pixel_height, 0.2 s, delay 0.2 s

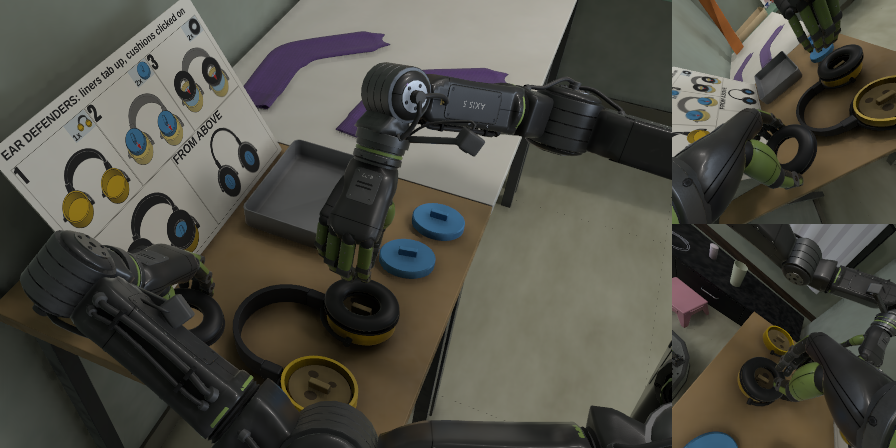R 41 647 545, -1 100 -4, -42 -4 -91, 8, tips 15 35 125, 21 59 125, 4 58 125, -12 59 122, -28 61 109. L -186 668 481, 1 100 1, -41 1 -91, 76, tips 15 -5 126, 21 -95 126, 3 -95 126, -13 -92 121, -28 -94 107. Camera 760, 0 72 69, 100 -1 0

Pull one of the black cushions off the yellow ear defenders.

R365262116505500498499t500500500i500500500m500500501l500500500 L181342026500499501485t502460494i499525500m500512500r500505500l500500500
